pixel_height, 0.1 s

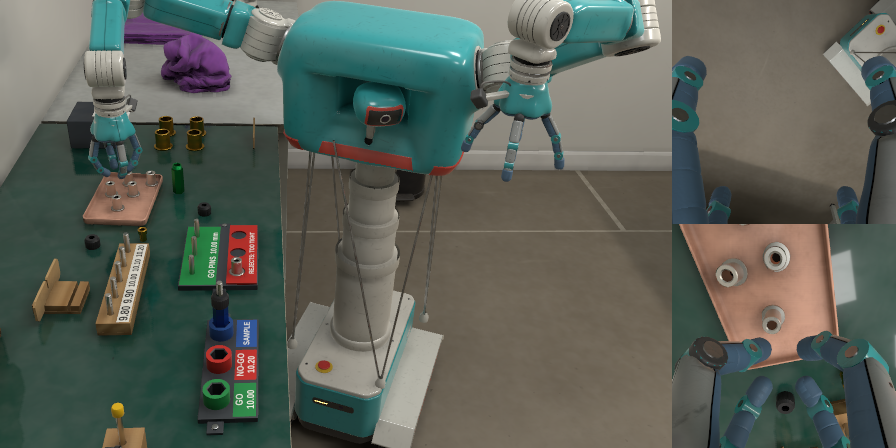R -410 715 1297, 0 100 0, 54 0 -84, 30, tips 0 -21 123, 21 0 123, 0 22 123, -22 0 123. L 307 499 1015, 0 100 0, -95 0 31, 126, tips 0 73 123, 73 0 123, 0 -73 123, -73 0 123. Base. Camera 820, 3 54 84, 100 -5 0

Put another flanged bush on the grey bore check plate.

R113170096500500500501t500500500i500500500m500500500r500500500 L511153321
